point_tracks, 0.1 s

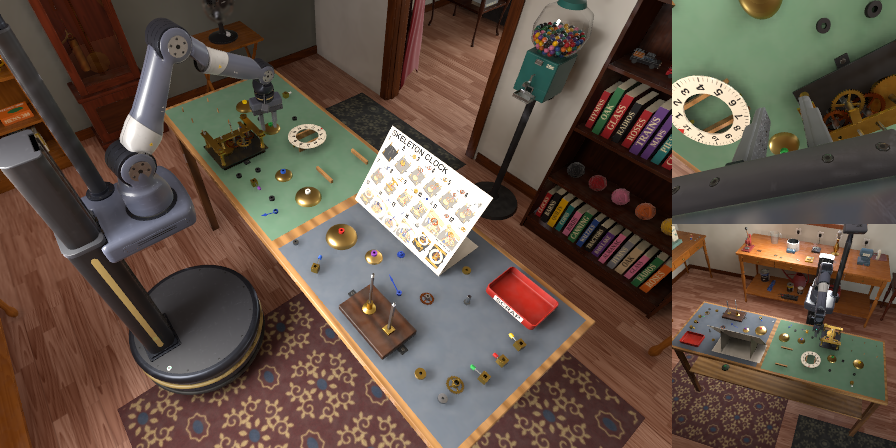R -254 -375 1544, -2 61 79, -91 33 -27, 34. Base. Camera 1099, -1 -64 -77
0: (264.1, 97.0, 1.449)
1: (274.7, 122.3, 1.551)
2: (261.1, 126.0, 1.537)
base: (0.000, 0.000, 0.000)

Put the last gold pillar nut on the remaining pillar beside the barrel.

0: (267.3, 96.9, 1.438)
1: (277.2, 121.8, 1.542)
2: (264.4, 126.7, 1.523)
